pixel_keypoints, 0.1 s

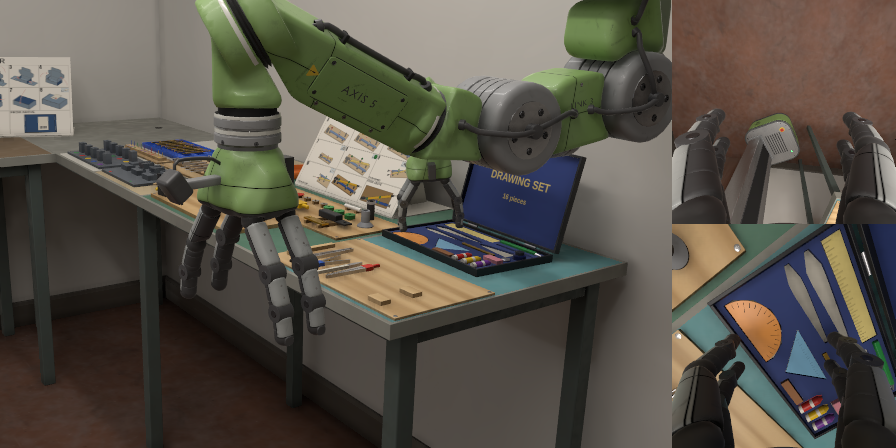R 197 -10 1730, 6 93 35, 100 -7 2, 100, tips 19 -58 150, 18 58 151, -18 58 151, -18 -58 150. L -82 73 774, -2 96 26, -68 -21 70, 126, tips 18 74 147, 18 -74 147, -18 -74 147, -18 74 147. Base. Camera 495, 3 -96 -26

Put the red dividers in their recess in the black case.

R591410500558495500626487500t500484496i500516495m500516495r500485496 L412428500 B500500500
